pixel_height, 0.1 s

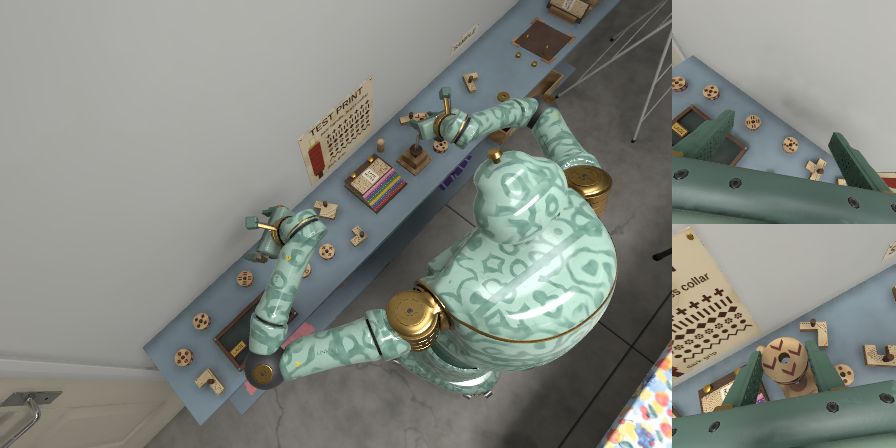R 169 952 724, -33 65 68, 90 0 43, 49. L -271 873 345, -68 69 24, 33 -1 94, 110. Base. Camera 1182, -8 92 39, 100 9 0

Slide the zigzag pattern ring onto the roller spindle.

R421121217500500500493 L257234309 B500500500
